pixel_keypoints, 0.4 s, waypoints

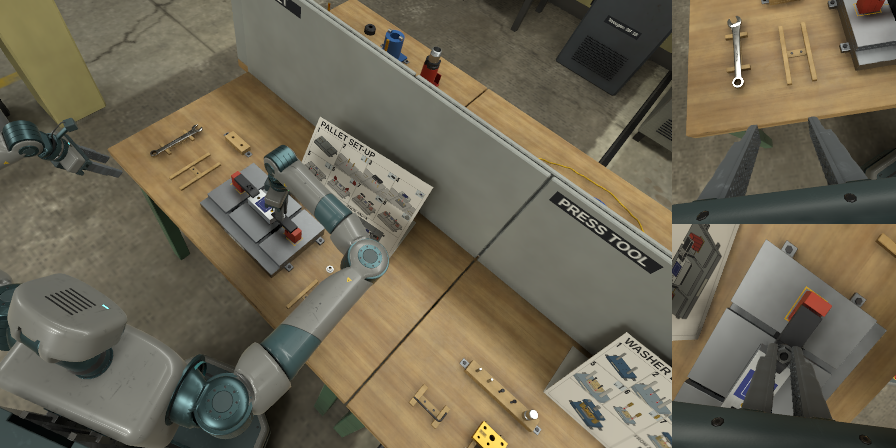R -170 -32 1299, -11 49 86, -32 80 -50, 16. L -677 -174 1248, 29 12 95, 70 65 -29, 60. Base. Camera 1239, 10 -50 -86

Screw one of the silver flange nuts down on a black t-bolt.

R445451500448474502442492497 L240396500 B500500500
